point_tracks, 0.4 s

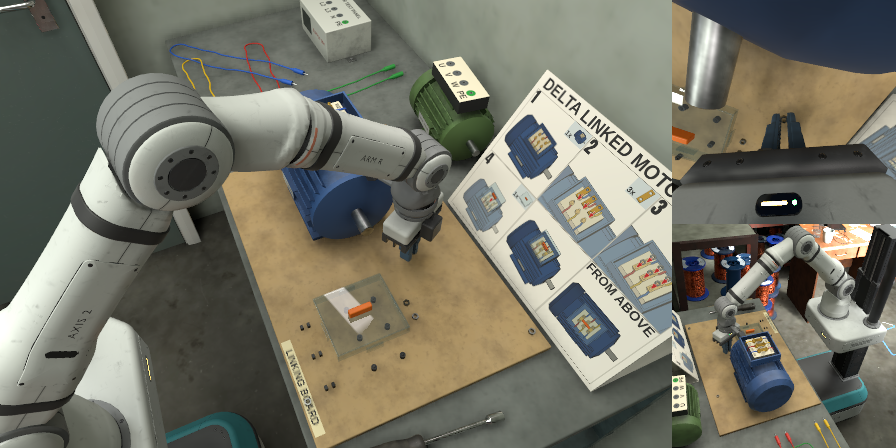R 130 47 863, 5 61 79, 62 -64 46, 9. Base. Camera 754, -5 -62 -78
0: (413.2, 206.3, 0.768)
1: (403.5, 254.9, 0.856)
2: (412.4, 244.1, 0.870)
base: (0.000, 0.000, 0.000)

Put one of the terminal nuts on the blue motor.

0: (416.0, 169.9, 0.706)
1: (408.0, 225.1, 0.795)
2: (412.2, 216.2, 0.806)
